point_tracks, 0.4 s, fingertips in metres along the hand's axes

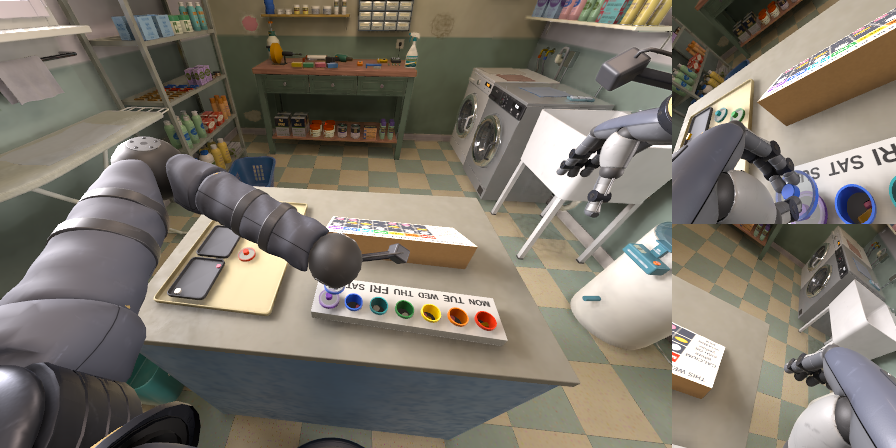R 385 -59 389, 0 74 67, 34 -63 70, 96, tips 15 -12 123, 21 106 124, 4 106 125, -13 107 122, -28 104 102. L -2 121 542, 0 74 67, 15 67 -73, 8, tips 15 -33 124, 24 -56 125, 6 -57 125, -10 -42 56, -22 -42 51. Base. Head 20 42. Camera 556, 0 -74 -67
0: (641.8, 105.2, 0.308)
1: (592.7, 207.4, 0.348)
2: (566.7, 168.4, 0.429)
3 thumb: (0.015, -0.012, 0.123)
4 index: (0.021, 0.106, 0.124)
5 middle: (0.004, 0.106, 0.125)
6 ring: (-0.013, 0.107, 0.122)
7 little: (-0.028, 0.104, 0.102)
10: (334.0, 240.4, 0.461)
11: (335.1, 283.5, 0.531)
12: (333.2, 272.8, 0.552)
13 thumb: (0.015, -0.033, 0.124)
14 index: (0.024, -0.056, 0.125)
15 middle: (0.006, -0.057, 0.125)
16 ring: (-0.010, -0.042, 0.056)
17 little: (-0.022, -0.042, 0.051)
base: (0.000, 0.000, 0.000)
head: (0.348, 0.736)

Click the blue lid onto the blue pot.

0: (642.2, 104.6, 0.308)
1: (592.9, 207.0, 0.348)
2: (566.8, 168.1, 0.429)
10: (356.4, 253.1, 0.457)
11: (354.3, 293.3, 0.530)
12: (352.0, 285.5, 0.545)
13 thumb: (0.016, -0.043, 0.121)
14 index: (0.023, -0.052, 0.123)
15 middle: (0.006, -0.053, 0.123)
